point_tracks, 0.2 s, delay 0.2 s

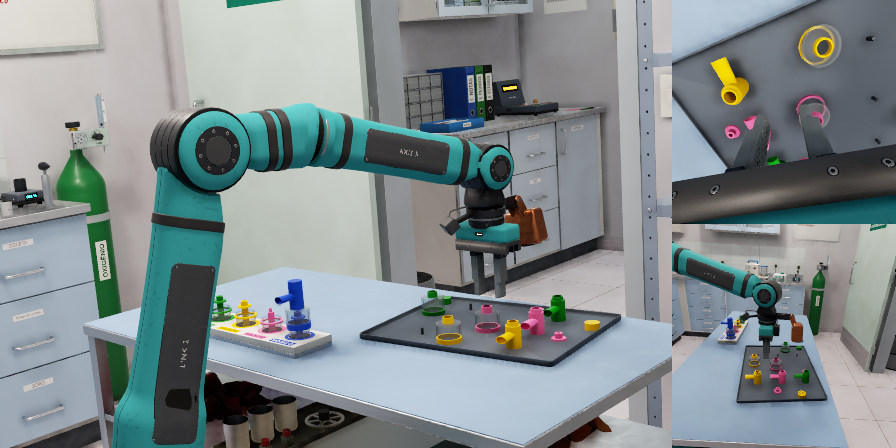R 279 118 1709, 8 98 18, -70 -7 71, 34. Camera 530, -8 -98 -17
0: (485.6, 223.3, 1.688)
1: (501.4, 290.1, 1.690)
2: (477.0, 286.6, 1.728)

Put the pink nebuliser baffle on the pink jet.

0: (546.8, 227.8, 1.653)
1: (563.4, 295.9, 1.654)
2: (537.1, 292.4, 1.692)
